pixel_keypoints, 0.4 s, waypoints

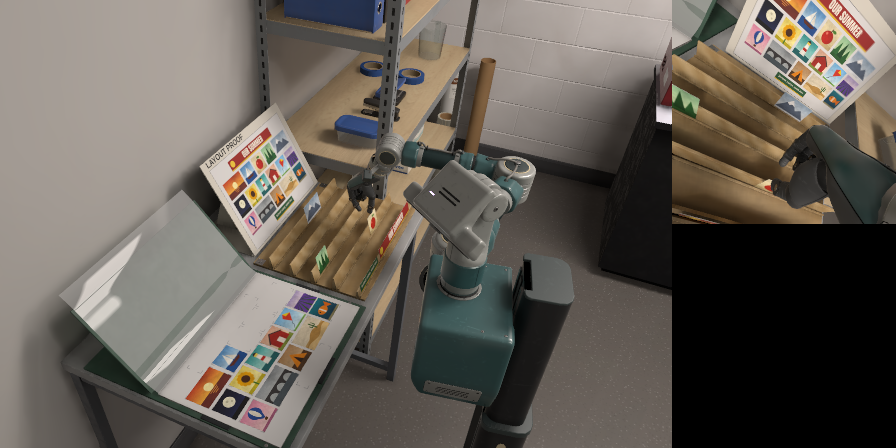R 82 -46 1663, 17 82 54, -83 -18 52, 9, tips 15 29 125, 15 64 126, 6 43 74, -10 41 66, -21 39 59. Base. Camera 1084, 3 -78 -62

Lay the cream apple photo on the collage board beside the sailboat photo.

R529433525537485526531483523i500500500m500500500r500500500l500500500 B500500500
